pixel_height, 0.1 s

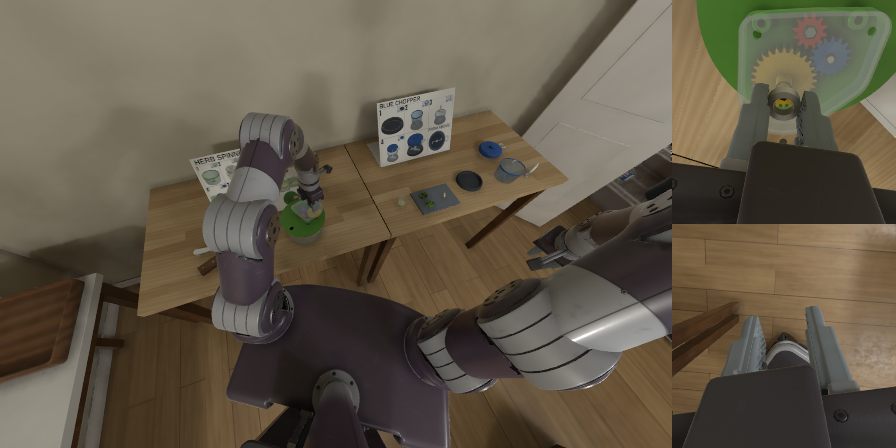R 545 556 225, 29 94 18, 54 -1 -84, 34. L -89 709 502, 0 100 0, -58 0 82, 25. Base. Camera 871, 0 86 51, 100 0 0

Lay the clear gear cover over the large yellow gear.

R541256315500500500500 L312205157500500500476 B500500500
